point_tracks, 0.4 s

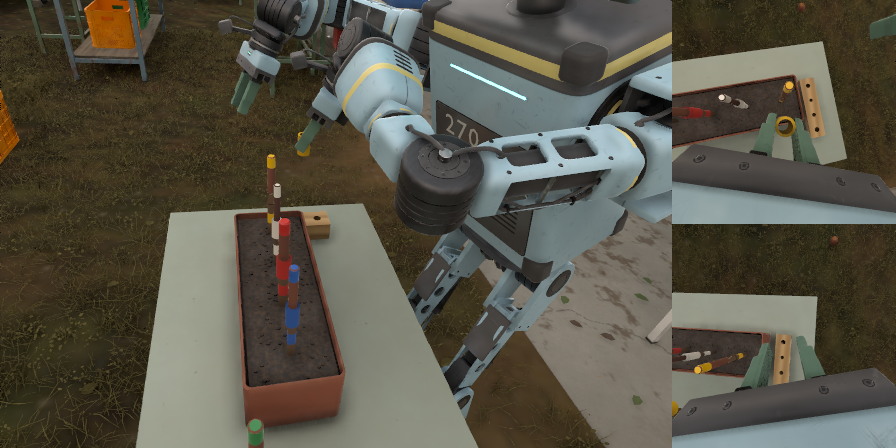R -209 -262 936, -46 82 35, -47 -56 69, 36. L -61 -158 821, -52 64 57, 19 -57 80, 22. Base. Camera 706, 9 -80 -59
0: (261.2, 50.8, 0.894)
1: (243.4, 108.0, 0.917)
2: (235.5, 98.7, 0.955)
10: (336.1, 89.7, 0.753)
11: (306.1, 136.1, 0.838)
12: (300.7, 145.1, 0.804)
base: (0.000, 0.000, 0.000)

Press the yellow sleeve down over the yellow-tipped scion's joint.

0: (261.1, 51.1, 0.895)
1: (243.4, 108.4, 0.918)
2: (235.5, 99.1, 0.956)
10: (316.9, 89.2, 0.750)
11: (287.5, 136.9, 0.830)
12: (283.3, 143.6, 0.806)
